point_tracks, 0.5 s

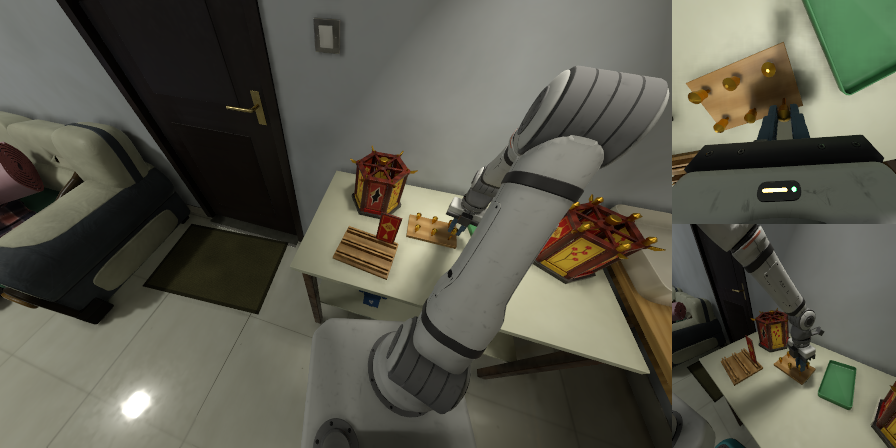R 419 21 788, 0 61 79, 85 42 -33, 17. Base. Camera 706, 0 -62 -79
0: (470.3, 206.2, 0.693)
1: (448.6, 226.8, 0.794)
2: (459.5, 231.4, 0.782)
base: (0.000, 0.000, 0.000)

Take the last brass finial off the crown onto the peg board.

0: (467.9, 208.9, 0.703)
1: (449.2, 230.0, 0.801)
2: (455.0, 232.5, 0.795)
